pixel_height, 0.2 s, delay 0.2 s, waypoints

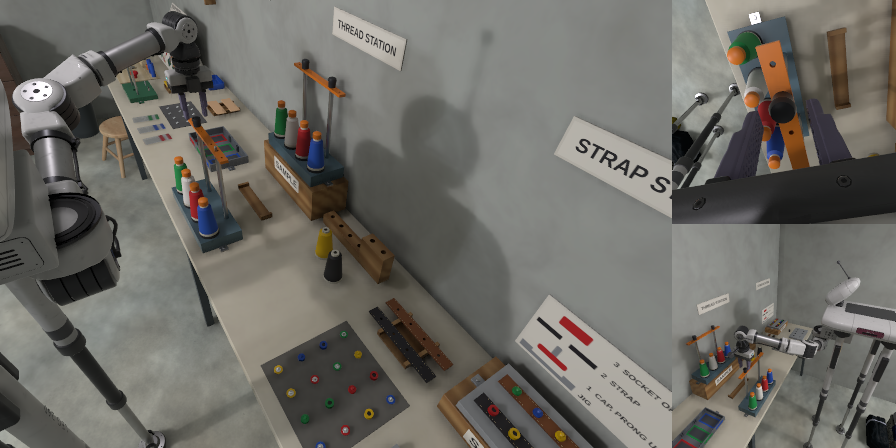R -365 512 1014, 0 100 -1, 84 1 54, 40. Base. Camera 830, 5 67 74, 100 -8 0

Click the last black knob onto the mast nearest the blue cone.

R203112341501500501500
